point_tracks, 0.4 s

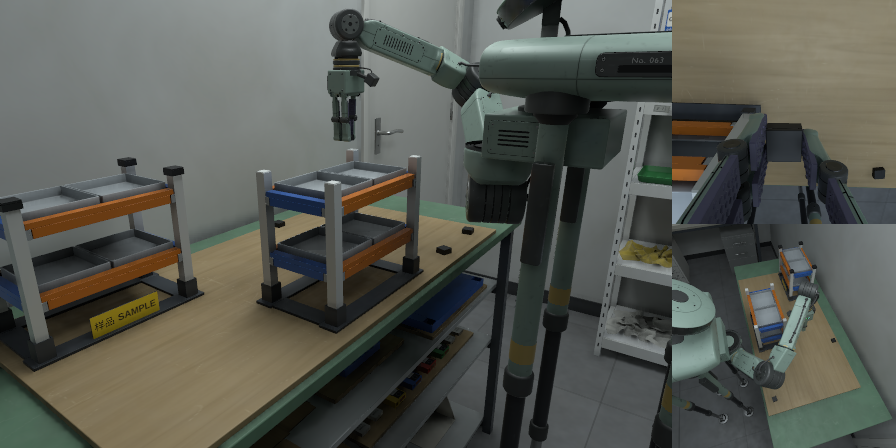R 26 -225 1193, 1 95 31, 58 -26 77, 26. Base. Camera 461, -1 -95 -31
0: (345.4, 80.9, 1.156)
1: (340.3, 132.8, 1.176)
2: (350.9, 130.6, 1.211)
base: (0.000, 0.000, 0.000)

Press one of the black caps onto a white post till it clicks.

0: (348.2, 74.3, 1.070)
1: (343.6, 130.1, 1.092)
2: (353.0, 128.4, 1.120)
